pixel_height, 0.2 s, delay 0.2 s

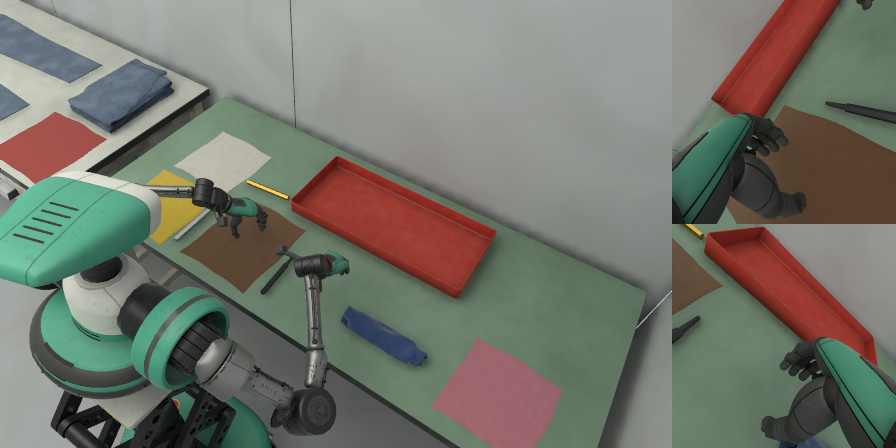R 4 1181 821, 1 100 0, 49 -1 87, 62, tips 15 8 124, 21 85 126, 4 85 125, -13 86 121, -28 88 110. L -234 1193 1002, 1 100 -1, -90 1 -44, 62, tips 15 -8 124, 21 -85 125, 4 -86 125, -12 -86 121, -27 -88 109. Base. Camera 1274, 2 76 65, 100 -3 0

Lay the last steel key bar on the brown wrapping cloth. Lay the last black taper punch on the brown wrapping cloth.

R326278093500500500501t500501500i500501500m500500500l500500500 L248230080500500500501t500500500i500500500m500500501r500500500l500500500 B509578490
